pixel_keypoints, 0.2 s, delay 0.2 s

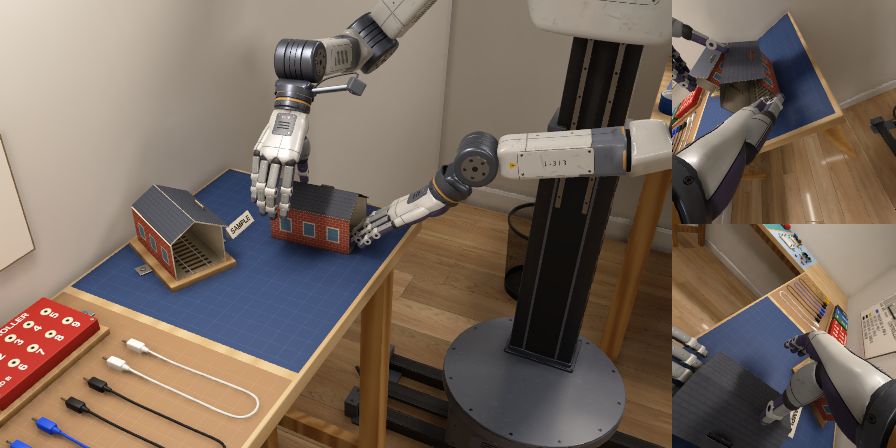R -74 -49 1128, 0 84 54, -29 52 -80, 96, tips 15 -14 122, 21 106 124, 4 107 125, -12 107 122, -28 103 103. L 133 44 1196, 4 85 53, 97 10 -24, 29, tips 56 -104 74, 27 -143 96, 4 -153 102, -18 -145 97, -40 -123 85. Base. Camera 1533, -1 -84 -55

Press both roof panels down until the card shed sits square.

R452361503466435502442485503t500503500i500499500m500500499r500501500l500501499 L572455504584543504565540502t501501501i500500500m501512511r500500500l500500501 B500500500
